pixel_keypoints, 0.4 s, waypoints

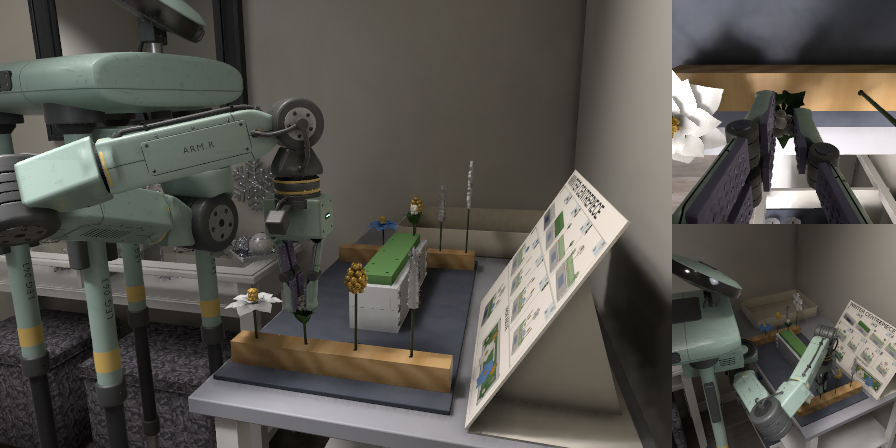R -47 105 742, 4 98 22, 95 3 -31, 12. Base. Camera 383, -3 -97 -22

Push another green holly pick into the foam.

R472419502467542501484544503 B500500500
